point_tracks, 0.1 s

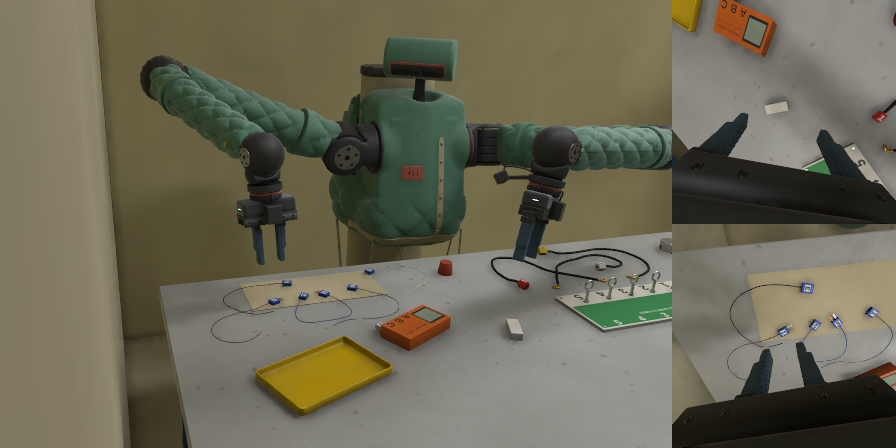R -133 66 1257, 6 97 25, 89 -16 43, 34. L 371 57 1206, -23 96 14, 50 -1 87, 96. Camera 592, 4 -94 -34
0: (264.9, 197.7, 1.227)
1: (257.4, 257.7, 1.245)
2: (282.0, 252.9, 1.268)
10: (541.9, 192.7, 1.189)
11: (531.7, 250.8, 1.256)
12: (517.8, 253.8, 1.156)

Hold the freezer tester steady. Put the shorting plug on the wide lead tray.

0: (288.4, 207.6, 1.211)
1: (283.4, 269.3, 1.222)
2: (307.0, 263.3, 1.249)
10: (526.8, 201.7, 1.201)
11: (506.2, 258.7, 1.265)
12: (508.8, 261.9, 1.153)
